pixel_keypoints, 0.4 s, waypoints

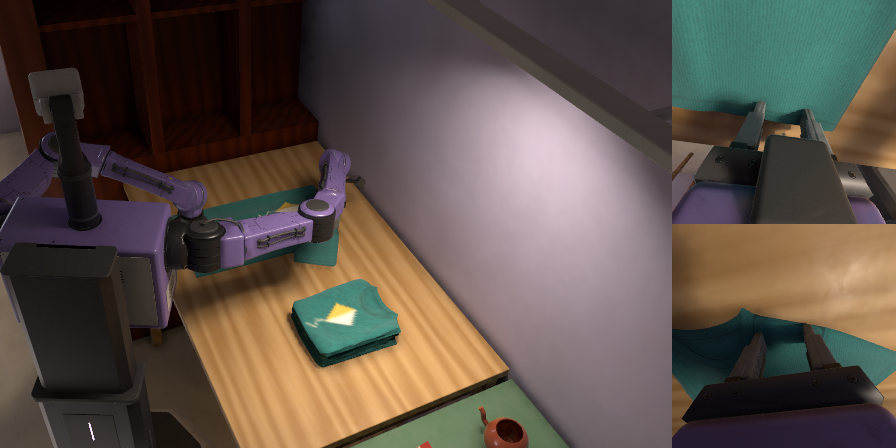R -19 -15 2076, -8 77 64, 46 60 -66, 53. L -406 83 1911, -8 76 64, 46 60 -66, 52. Base. Camera 2119, 8 -76 -64

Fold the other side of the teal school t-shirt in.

R496447502489484500497503503 L355496502362556502354532502 B500500500
